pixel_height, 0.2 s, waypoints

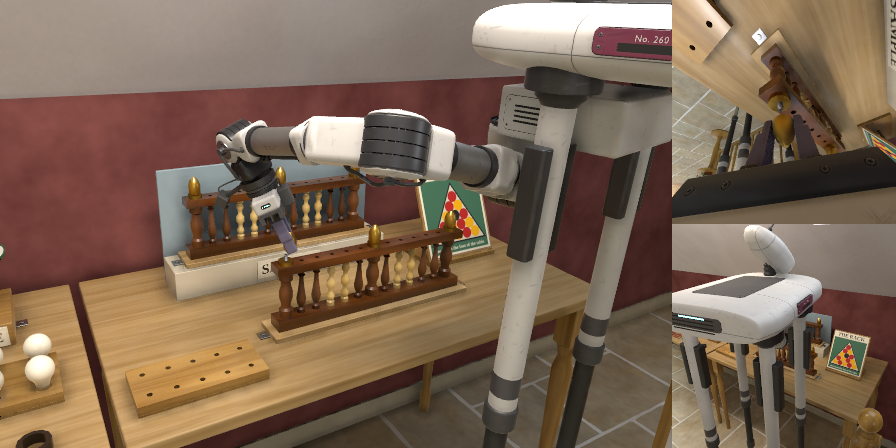R -77 437 1009, 42 91 3, -8 1 100, 26. Base. Camera 635, 1 36 93, 100 -3 0

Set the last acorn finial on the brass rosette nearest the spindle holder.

R284244196500500500474 B500500500
